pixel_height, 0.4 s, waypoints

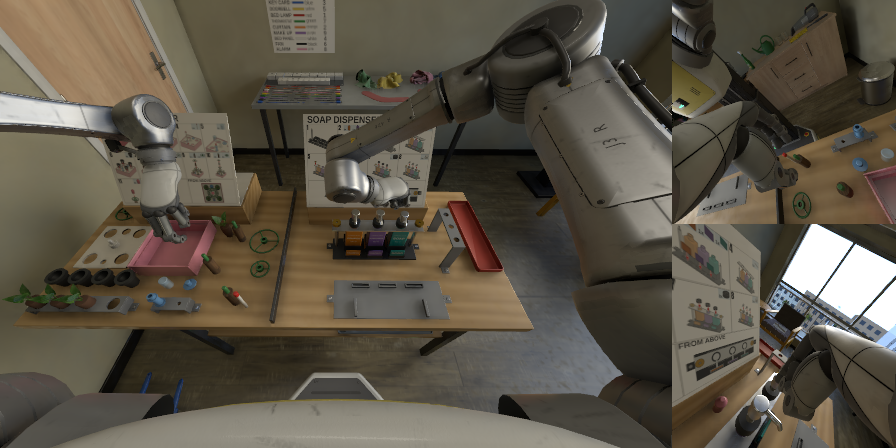R 166 467 458, 29 94 19, 90 -33 27, 0, tips 22 48 87, 19 51 134, 6 47 80, -11 43 71. L -368 412 332, 0 100 0, -20 0 98, 41, tips 14 -22 134, 26 -79 136, 6 -79 135, -11 -43 71. Base. Head 0 50. Camera 683, 0 77 64, 100 0 0

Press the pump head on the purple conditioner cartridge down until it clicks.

R378208203500500500500t500500500i500500500m500500500r500500500 L179226272500500500501t500501500m500500500r500500500 B500500500 E500500
